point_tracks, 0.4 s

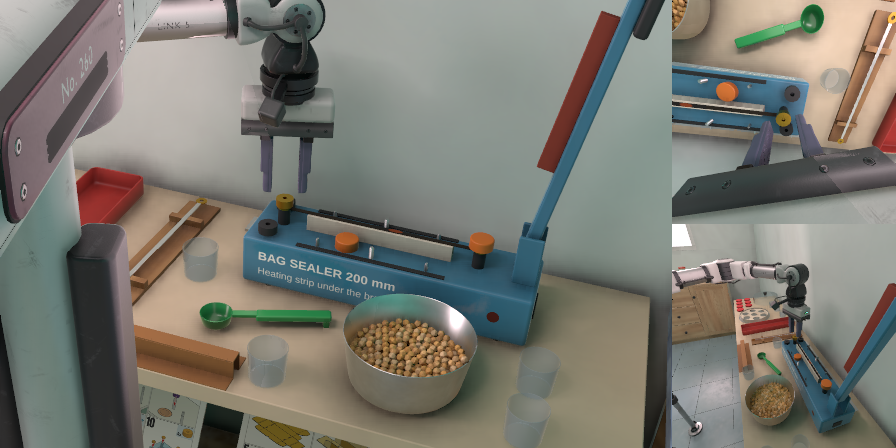R -65 -55 1189, -6 85 52, -100 -3 -7, 33. Base. Camera 710, 7 -85 -52
0: (287.5, 92.4, 1.127)
1: (304.9, 180.6, 1.191)
2: (263.2, 179.2, 1.188)
base: (0.000, 0.000, 0.000)

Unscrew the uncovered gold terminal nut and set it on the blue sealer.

0: (288.1, 107.1, 1.136)
1: (304.8, 193.7, 1.201)
2: (263.4, 192.2, 1.197)
